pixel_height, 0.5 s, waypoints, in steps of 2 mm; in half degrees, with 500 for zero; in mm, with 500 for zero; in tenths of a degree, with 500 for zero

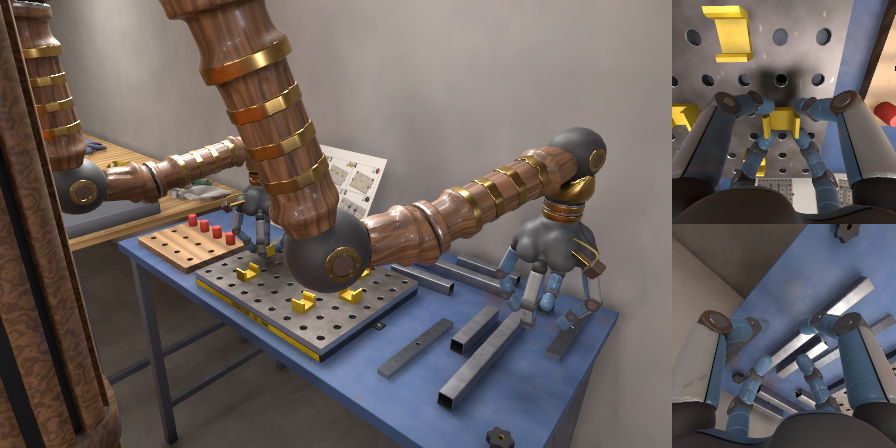R 363 449 665, 0 100 0, -74 0 67, 59, tips 0 -40 179, 39 0 179, 0 40 179, -40 0 179. L -187 536 1088, 0 100 -1, -100 0 -4, 44, tips 0 32 178, 32 1 178, -1 -32 178, -32 -1 179. Base. Camera 1454, 0 39 92, 100 -1 0

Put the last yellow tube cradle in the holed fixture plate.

R538310502500500500501t500500500i500500500m500500500r500500500 L264251452500500500485t500493497i489493495m507509496r512506495 B500500500
